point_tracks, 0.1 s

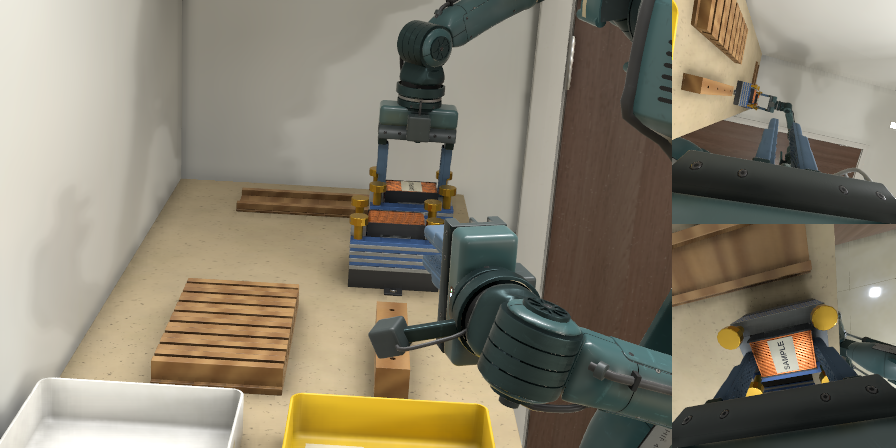R 111 -56 1644, -7 95 32, 100 7 -1, 77. L 91 23 990, -23 -33 92, 4 -94 -33, 17. Base. Camera 553, 5 -95 -32
0: (418.0, 104.7, 1.606)
1: (377.6, 182.2, 1.644)
2: (443.6, 187.1, 1.643)
10: (485.2, 301.7, 0.880)
11: (438.7, 228.9, 0.984)
12: (435.9, 268.0, 0.996)
base: (0.000, 0.000, 0.000)

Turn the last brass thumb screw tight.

0: (422.1, 105.0, 1.604)
1: (389.0, 183.6, 1.643)
2: (443.3, 186.7, 1.642)
10: (487.5, 301.4, 0.879)
11: (440.8, 228.6, 0.983)
12: (437.9, 267.6, 0.995)
